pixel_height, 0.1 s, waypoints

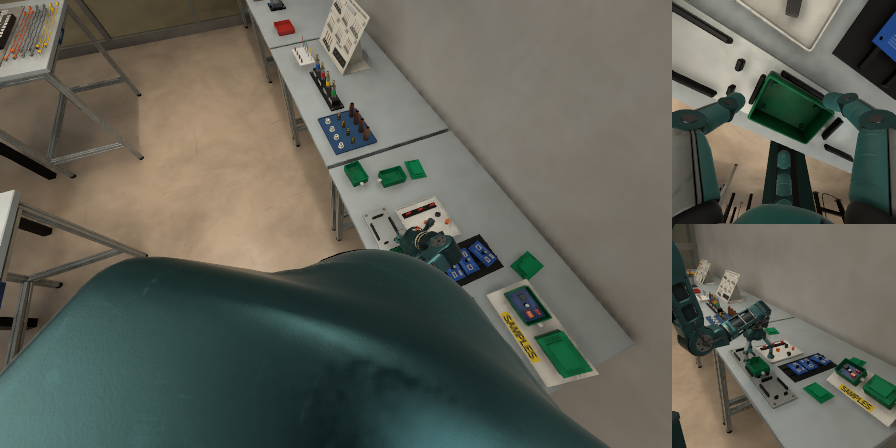R 253 779 251, 0 100 0, 38 0 -93, 101, tips 0 -59 153, 51 30 152, -51 29 152. Base. Camera 859, 0 90 43, 100 0 0

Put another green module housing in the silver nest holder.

R405253080501501500501t500500500i500500500m500500500 B504500500
